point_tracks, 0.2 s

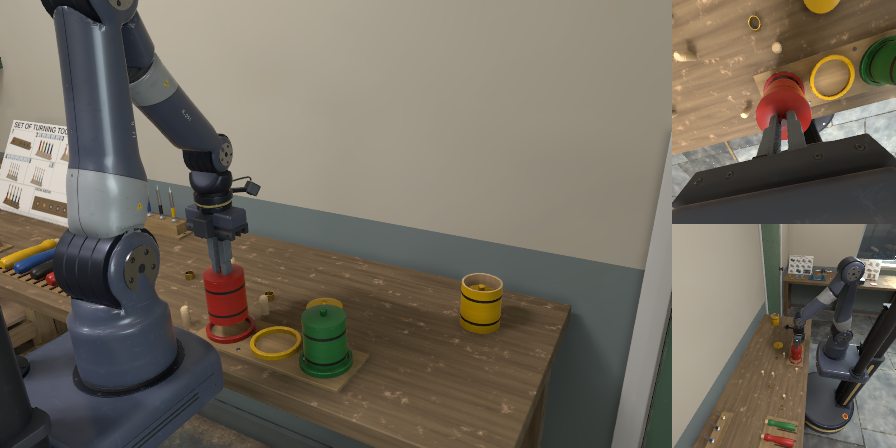R -217 81 1078, 3 92 38, 86 17 -49, 12. Base. Camera 1432, -4 -92 -38
0: (213.8, 206.8, 1.032)
1: (214.7, 263.9, 1.085)
2: (227.3, 267.3, 1.070)
base: (0.000, 0.000, 0.000)

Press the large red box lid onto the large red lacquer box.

0: (213.7, 206.8, 1.032)
1: (216.9, 264.6, 1.083)
2: (224.9, 266.7, 1.073)
